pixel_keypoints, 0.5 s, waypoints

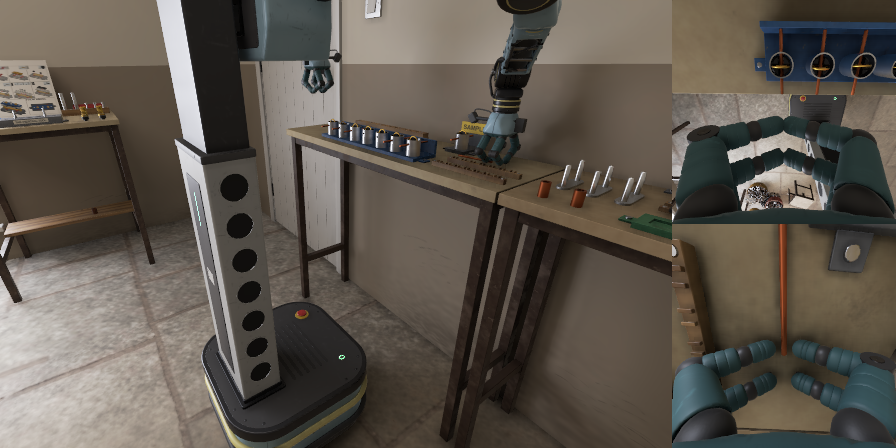R 406 -148 886, 1 90 43, 77 -28 57, 14, tips 19 -15 109, 19 15 109, -19 15 109, -19 -15 109. L -59 -420 1131, 1 90 43, 57 35 -75, 0, tips 19 6 109, 19 -7 109, -19 -7 108, -19 6 108. Base. Camera 1063, -1 -90 -43

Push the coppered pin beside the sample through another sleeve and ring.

R654321513642396510651392515t500500500i500501500m500500500r500500500 L480247500t500499499i500501498m500501499r500498499 B500500500
